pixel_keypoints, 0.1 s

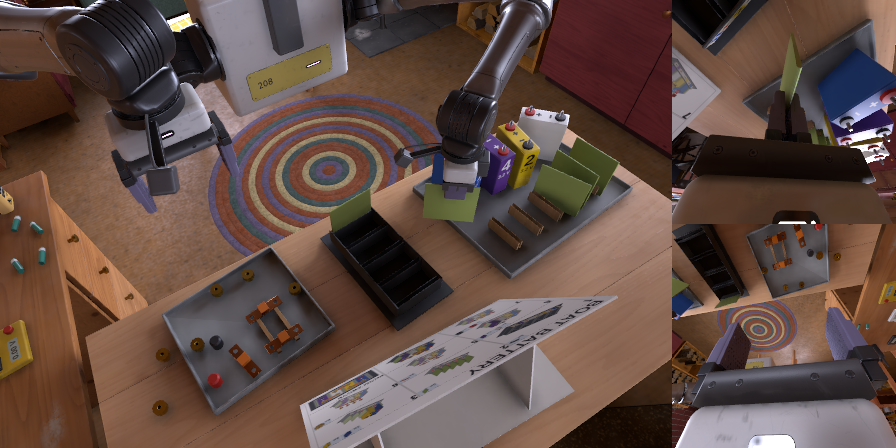R -178 -56 537, 10 60 79, -87 43 -23, 94. L 224 -63 842, 10 60 79, 20 -79 58, 3. Base. Camera 799, -10 -61 -79

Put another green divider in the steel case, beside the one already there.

R309306499 L595382498589448496591458500 B500500500
